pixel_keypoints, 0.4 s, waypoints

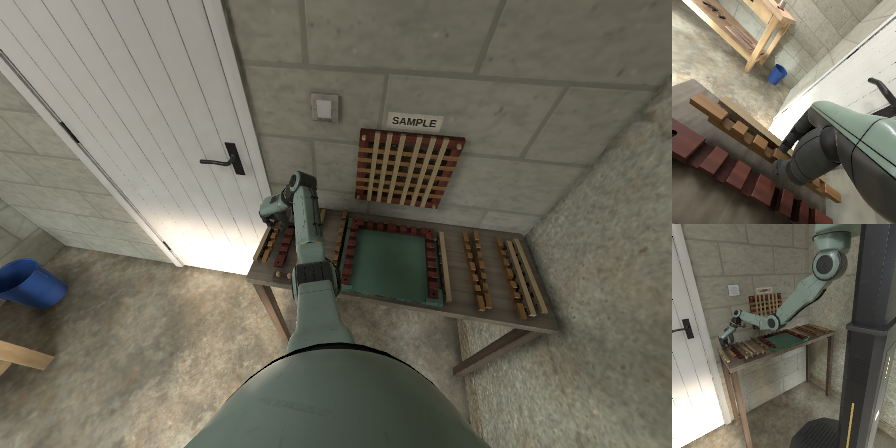R -230 6 980, -1 58 81, -98 -15 9, 2, tips 19 41 148, 21 71 150, 8 52 81, -13 49 72. Base. Head 1 49. Camera 796, 0 -65 -76

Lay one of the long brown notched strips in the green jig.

R452463464458494468456492468t501510497i501490497m500500497r500501496 B500500499 E500505
